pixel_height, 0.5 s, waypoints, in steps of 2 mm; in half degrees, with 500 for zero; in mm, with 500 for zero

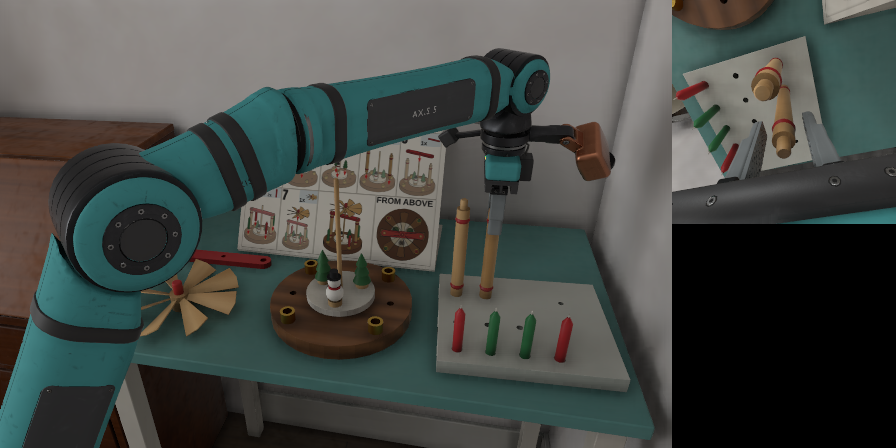R 242 418 762, 0 100 0, 23 0 97, 40. Camera 1394, -2 48 88, 100 4 0

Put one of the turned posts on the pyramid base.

R493218489500500500460
